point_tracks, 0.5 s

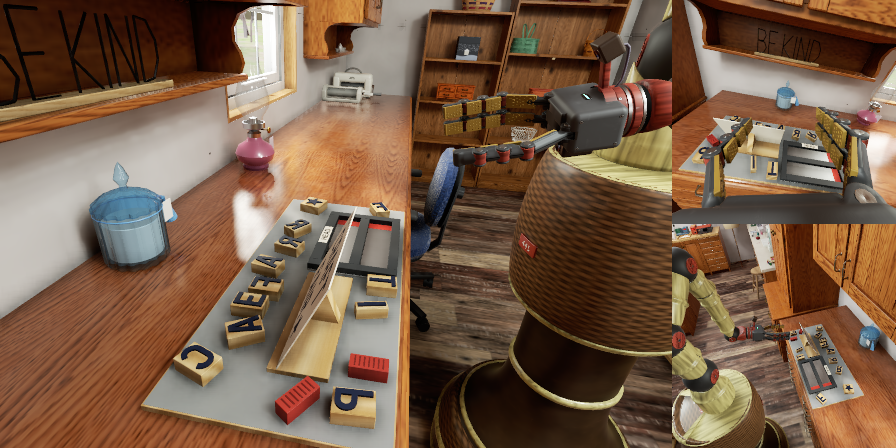R 164 -118 499, -97 11 23, 12 -63 77, 100. Camera 396, 4 -89 -45
0: (555.1, 120.2, 0.472)
1: (463.4, 157.4, 0.453)
2: (451.1, 117.2, 0.546)

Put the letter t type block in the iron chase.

0: (472.3, 95.9, 0.464)
1: (404.1, 166.8, 0.533)
2: (417.6, 133.1, 0.583)
